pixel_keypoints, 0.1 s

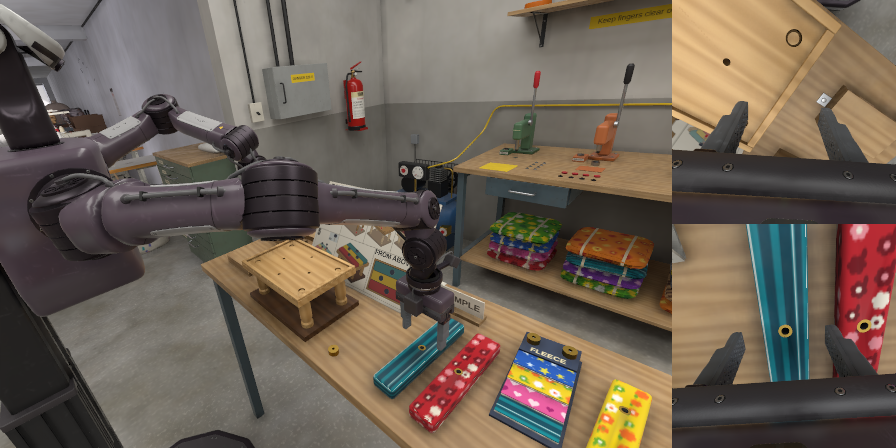R 188 233 707, 10 90 42, 64 26 -72, 78. L -206 33 987, 10 91 41, -94 -6 35, 69. Base. Camera 589, -10 -91 -41

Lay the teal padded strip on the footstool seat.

R585590503 L422459501 B500500500
